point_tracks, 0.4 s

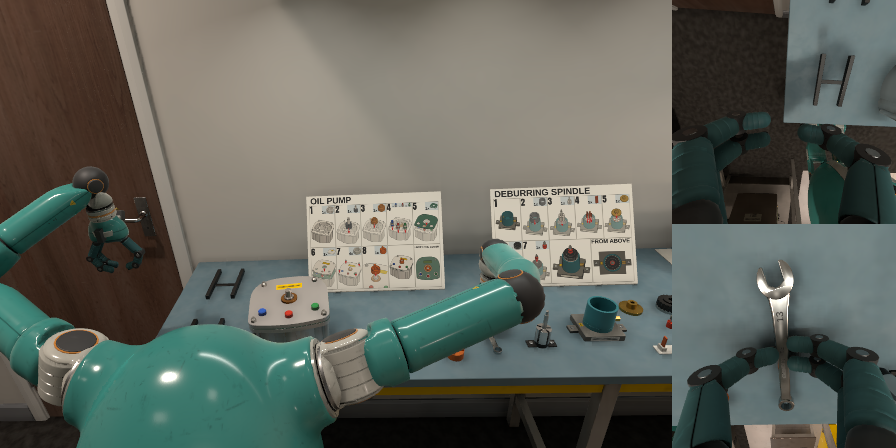R 405 280 1182, 7 89 44, 100 -7 -2, 7, tips 0 -14 130, 12 11 131, -12 10 131. L -533 113 1104, 7 88 47, 100 -5 -7, 26, tips 0 22 129, 12 -21 130, -12 -21 131. Base. Camera 828, -6 -89 -46
0: (490.4, 290.9, 1.128)
1: (481.4, 328.3, 1.182)
2: (491.7, 327.7, 1.181)
3: (0.000, -0.014, 0.130)
4: (0.012, 0.011, 0.131)
5: (-0.012, 0.010, 0.131)
10: (106.1, 226.3, 1.047)
11: (130.1, 268.2, 1.102)
12: (112.3, 268.9, 1.105)
13: (0.000, 0.022, 0.129)
14: (0.012, -0.021, 0.130)
15: (-0.012, -0.021, 0.131)
base: (0.000, 0.000, 0.000)

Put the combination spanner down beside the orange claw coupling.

0: (490.2, 293.0, 1.131)
1: (482.7, 330.1, 1.184)
2: (490.2, 329.7, 1.184)
3: (0.000, -0.008, 0.126)
4: (0.012, 0.005, 0.128)
5: (-0.012, 0.005, 0.128)
10: (106.2, 226.3, 1.048)
11: (130.2, 268.2, 1.102)
12: (112.4, 268.9, 1.105)
14: (0.012, -0.020, 0.131)
